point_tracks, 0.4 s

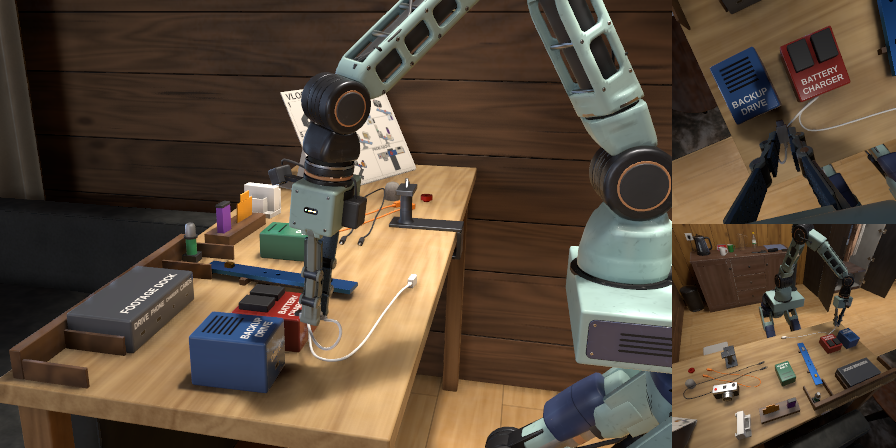R -28 112 975, -10 93 35, 38 -29 88, 17. Base. Camera 506, -1 -95 -30
0: (322.7, 222.9, 0.933)
1: (309.0, 309.9, 0.959)
2: (320.0, 299.4, 0.991)
base: (0.000, 0.000, 0.000)

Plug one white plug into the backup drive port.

0: (316.7, 272.6, 0.930)
1: (304.6, 358.3, 0.956)
2: (310.2, 348.4, 0.983)
